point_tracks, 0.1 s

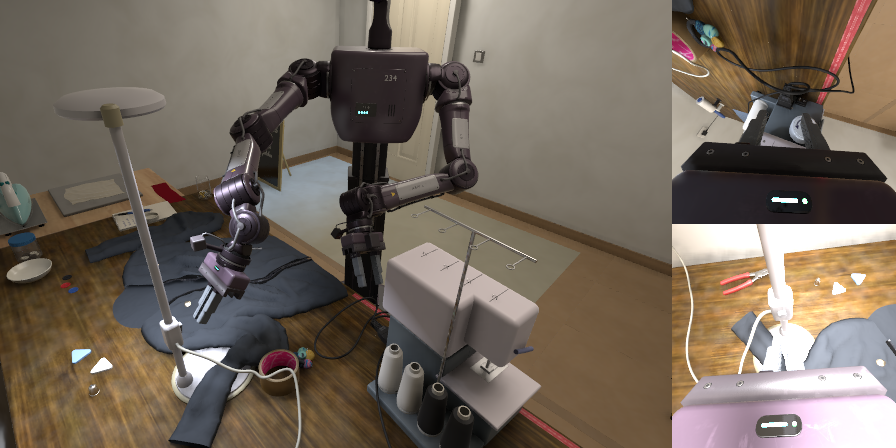R -278 190 775, -48 88 2, -66 -38 64, 8. L 87 143 938, 18 97 -19, 77 -1 64, 49. Camera 724, 2 -87 -50
0: (228.6, 264.1, 0.773)
1: (204.0, 318.1, 0.766)
2: (198.2, 311.0, 0.784)
10: (360.5, 233.5, 0.961)
11: (379.0, 278.4, 0.960)
12: (359.5, 281.5, 0.916)

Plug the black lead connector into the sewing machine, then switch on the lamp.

0: (241.8, 250.5, 0.782)
1: (221.7, 308.4, 0.764)
2: (207.8, 292.8, 0.805)
10: (360.3, 233.5, 0.961)
11: (378.8, 278.4, 0.961)
12: (359.3, 281.4, 0.916)
